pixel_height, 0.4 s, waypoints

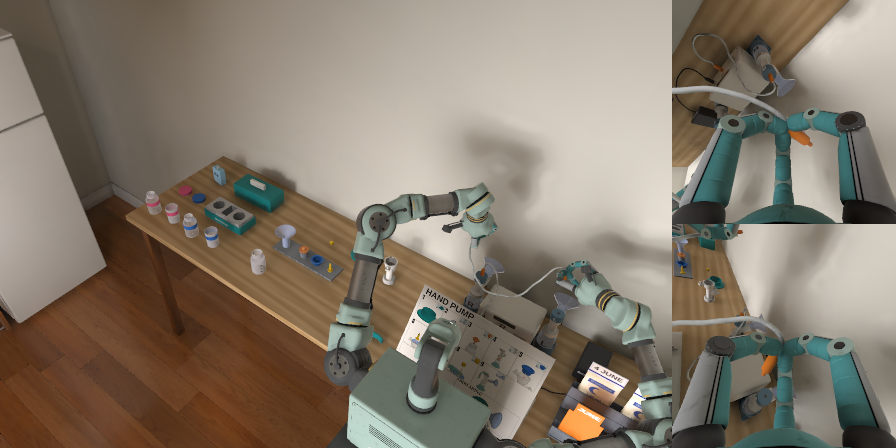R 669 1072 1009, -28 29 91, 96 5 28, 0, tips 0 -11 133, 6 4 133, -4 4 134. L 447 1072 1148, 26 90 34, -64 -11 76, 0, tips 0 12 132, 2 -1 132, -7 -5 131. Base. Camera 1468, 1 67 75, 100 -1 0

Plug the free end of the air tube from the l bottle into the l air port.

R559274368500500500503t500513491i483490485m517489484 L474253330486501510513t500482486i477513476m521513479 B500500500
